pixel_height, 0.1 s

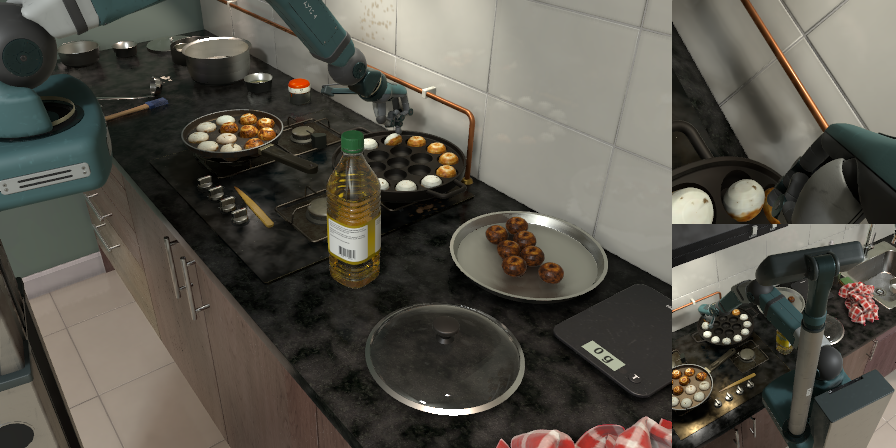R 121 610 1312, 25 97 1, 63 -17 76, 0, tips 21 44 80, 17 48 124, 6 44 74. Base. Camera 708, -2 55 84, 100 3 0

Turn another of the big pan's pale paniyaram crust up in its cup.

R401137079500502500500t500500500i499500500m500500500 B500500500
